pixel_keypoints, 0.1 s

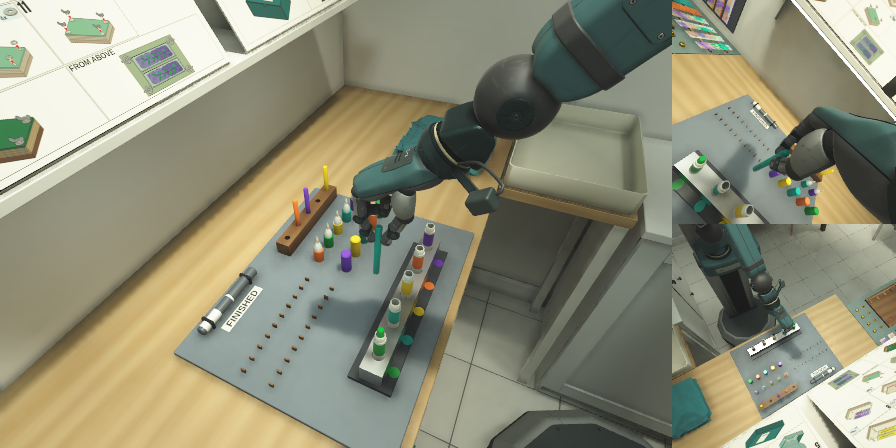R 57 15 523, 0 72 69, -94 -23 24, 0, tips 15 36 124, 17 56 126, 6 45 62. Camera 1383, -4 -73 -68

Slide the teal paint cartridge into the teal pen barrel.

R569418457565534463550528463t501509498i501491497m500500500
